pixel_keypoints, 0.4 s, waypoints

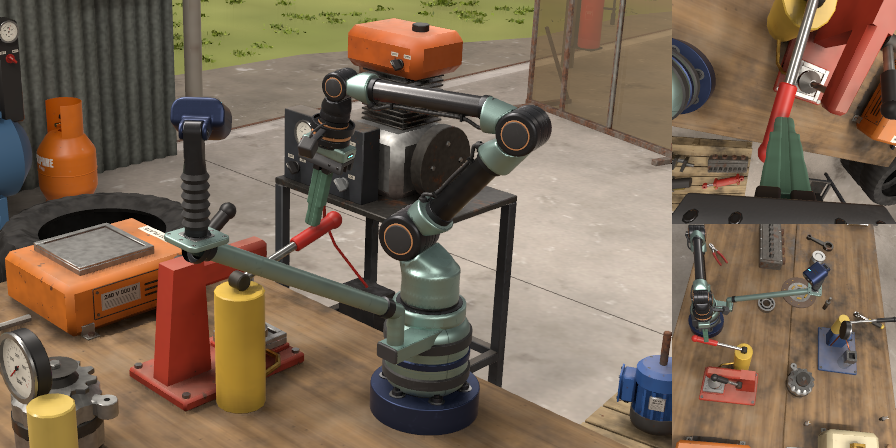R -37 -11 1823, -19 87 45, -83 -39 39, 0. Camera 924, 2 -93 -36

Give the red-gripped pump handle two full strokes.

R478387504458480509449471507
